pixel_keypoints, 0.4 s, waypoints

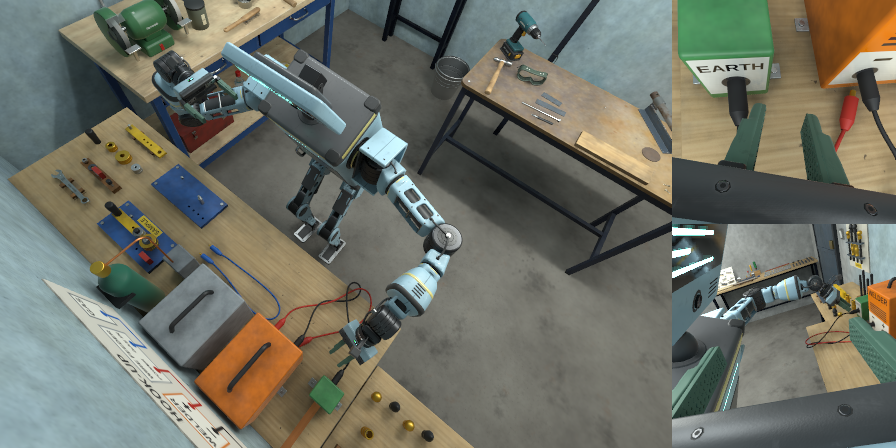R -344 -343 961, 75 64 -17, -65 68 -33, 110. L 5 402 997, -61 64 47, -55 -77 34, 33. Base. Camera 1174, 9 -45 -89

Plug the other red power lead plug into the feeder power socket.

R354289500 L521659516490662524494688520 B500500500
